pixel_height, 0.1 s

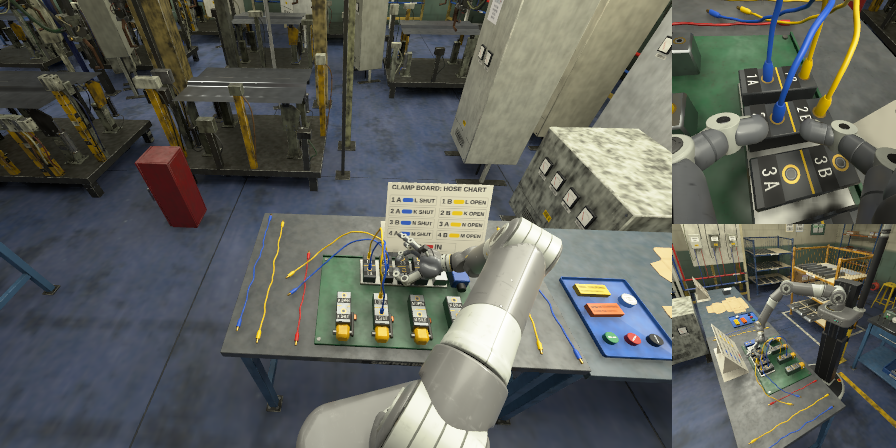R 224 897 674, -83 47 31, 30 -8 95, 27, tips 0 -26 158, 30 123 159, 0 24 160, -30 124 157. Base. Head -13 45. Camera 994, 0 71 70, 100 0 0

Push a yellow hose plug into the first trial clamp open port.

R400265100500500500501t500499500i500502499m500500500r500500500 B500500500
